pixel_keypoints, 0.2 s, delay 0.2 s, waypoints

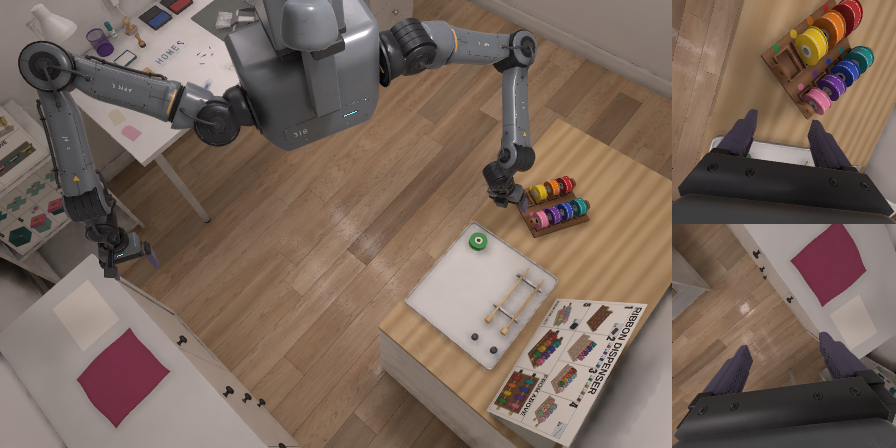R -544 120 1247, 4 57 82, -94 29 -16, 94. L 569 -63 1484, 50 37 79, 75 27 -60, 72. Base. Camera 1472, -9 -43 -90

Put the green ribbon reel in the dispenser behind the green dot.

R282529500 L665446501685478501656472499 B500500500
